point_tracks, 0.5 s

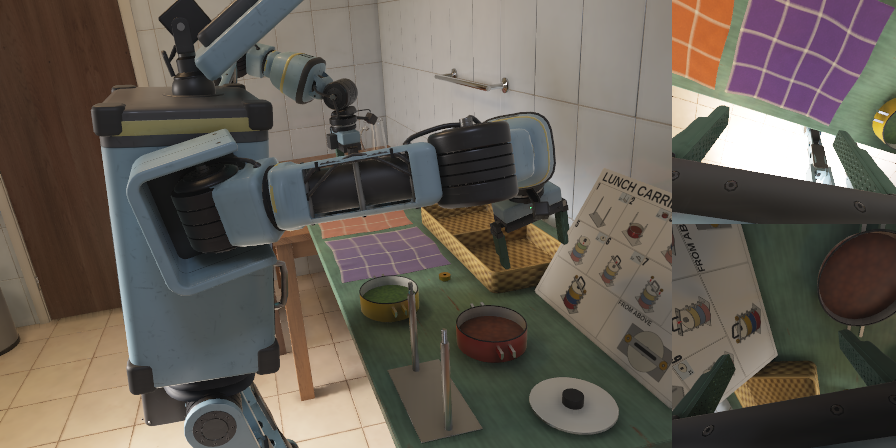R 371 47 1012, 30 83 47, -92 38 -7, 110. L 34 -129 1413, 11 93 36, 28 32 -90, 110. Base. Camera 1482, -11 -93 -36
0: (524.2, 193.4, 0.955)
1: (563.9, 235.0, 1.016)
2: (501.7, 261.4, 1.007)
10: (343.1, 128.4, 1.369)
11: (355.8, 179.8, 1.354)
12: (340.6, 168.1, 1.471)
base: (0.000, 0.000, 0.000)

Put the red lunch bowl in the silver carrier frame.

0: (526.5, 196.5, 0.937)
1: (561.3, 252.3, 0.985)
2: (491.8, 264.0, 0.980)
10: (343.1, 128.3, 1.369)
11: (355.8, 179.8, 1.354)
12: (340.6, 168.1, 1.471)
